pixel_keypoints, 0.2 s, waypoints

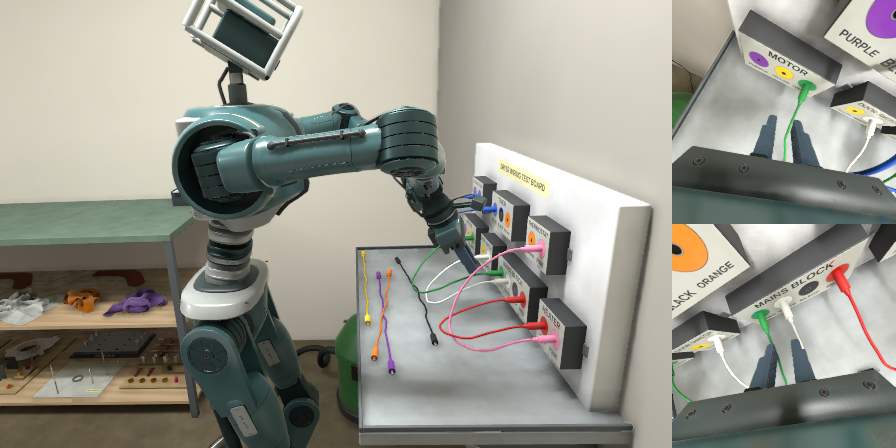R 296 87 976, 55 79 28, -21 46 -86, 21. L 299 4 1254, 55 80 23, 17 17 -97, 21. Base. Camera 507, -4 -96 -29

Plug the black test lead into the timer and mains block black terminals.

R599490497626552486624566487 L575448498599500508591497506 B500500500
